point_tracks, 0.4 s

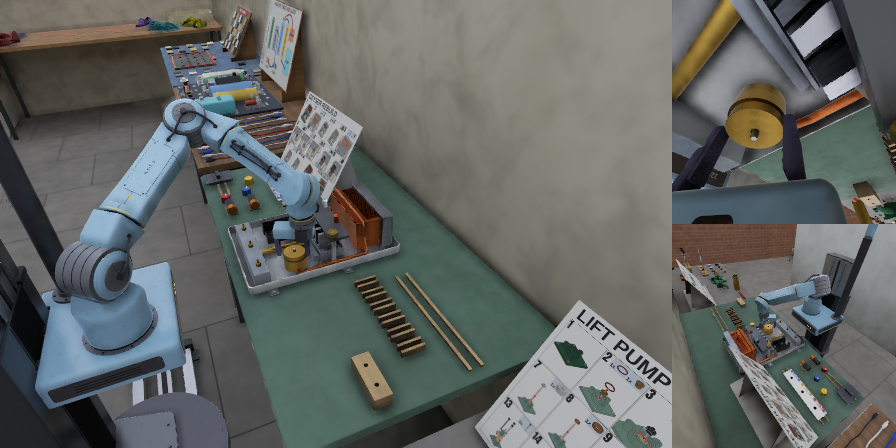R -84 74 1161, 3 82 57, 100 1 -7, 66. Base. Camera 772, -3 -82 -57
0: (300.8, 213.1, 1.093)
1: (288.6, 249.9, 1.163)
2: (320.0, 250.2, 1.158)
base: (0.000, 0.000, 0.000)

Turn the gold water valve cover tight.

0: (297.7, 208.0, 1.113)
1: (289.7, 251.9, 1.155)
2: (312.2, 237.5, 1.206)
